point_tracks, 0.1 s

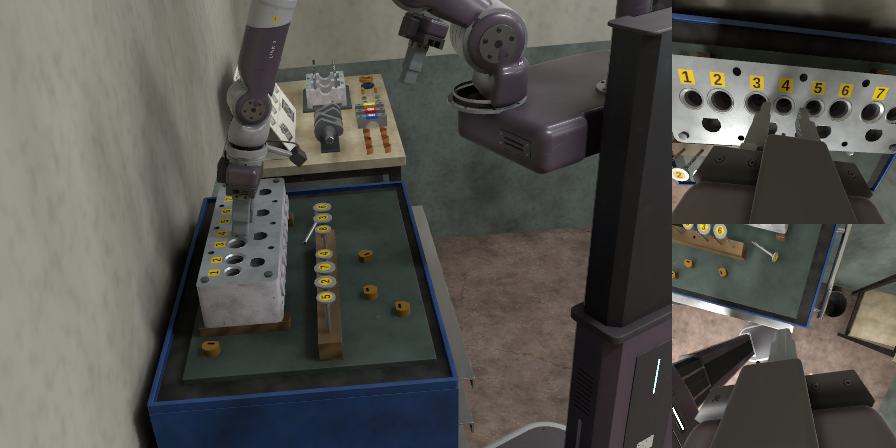R 146 -296 1471, -28 91 30, -45 -40 80, 0. L -165 -4 1283, -11 86 49, 6 -49 87, 37. Base. Camera 736, -8 -87 -48
0: (426.2, 17.9, 1.434)
1: (409.8, 78.1, 1.463)
2: (404.6, 75.7, 1.479)
10: (245.1, 159.0, 1.224)
11: (244.5, 213.0, 1.308)
12: (238.9, 228.7, 1.258)
base: (0.000, 0.000, 0.000)

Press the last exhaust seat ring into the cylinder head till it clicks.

0: (426.7, 17.7, 1.434)
1: (410.2, 77.9, 1.463)
2: (405.1, 75.5, 1.479)
10: (236.1, 155.9, 1.222)
11: (240.0, 215.6, 1.289)
12: (238.0, 221.2, 1.272)
